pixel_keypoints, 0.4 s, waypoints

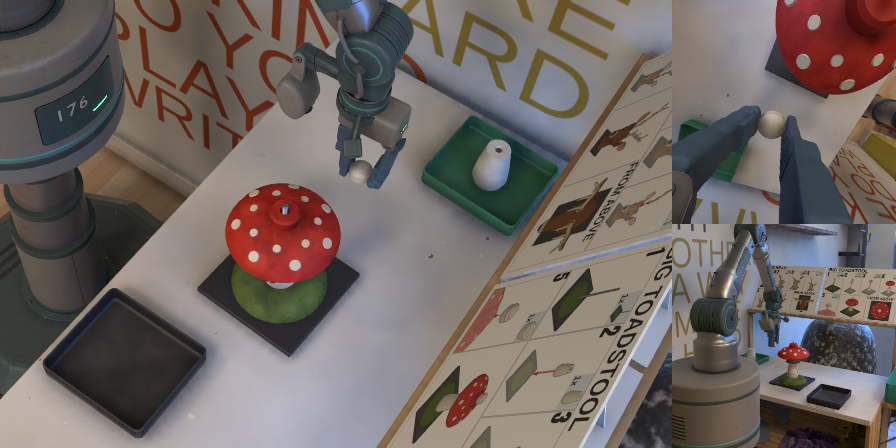R 22 -82 1418, -10 53 84, -87 -45 18, 30. Camera 1317, 8 -54 -84

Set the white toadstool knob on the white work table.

R554357580552442574533419575
